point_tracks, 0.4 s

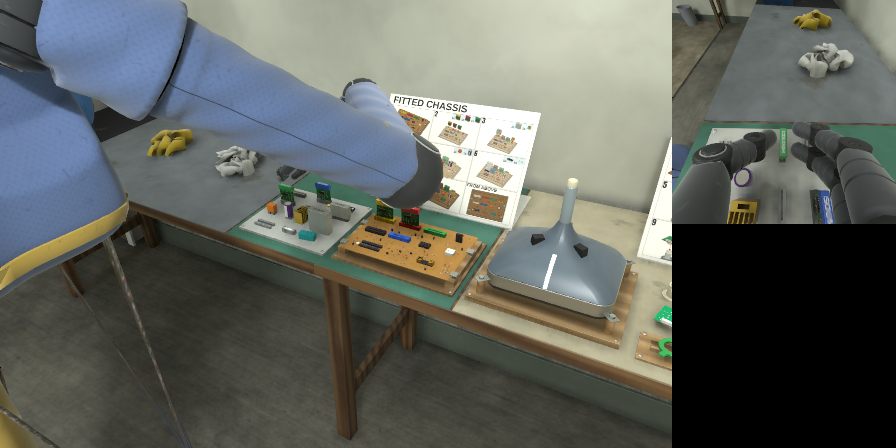R -133 -142 1463, -53 41 74, 58 -46 67, 18, tips 0 -21 177, 15 20 178, -15 20 178. Base. Camera 1520, -6 -85 -53
0: (308.7, 149.9, 1.375)
1: (282.9, 174.8, 1.450)
2: (291.7, 169.3, 1.476)
3: (0.000, -0.021, 0.177)
4: (0.015, 0.020, 0.178)
5: (-0.015, 0.020, 0.178)
base: (0.000, 0.000, 0.000)

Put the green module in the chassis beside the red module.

0: (308.7, 152.8, 1.379)
1: (283.1, 177.4, 1.455)
2: (291.9, 171.9, 1.481)
4: (0.015, 0.019, 0.178)
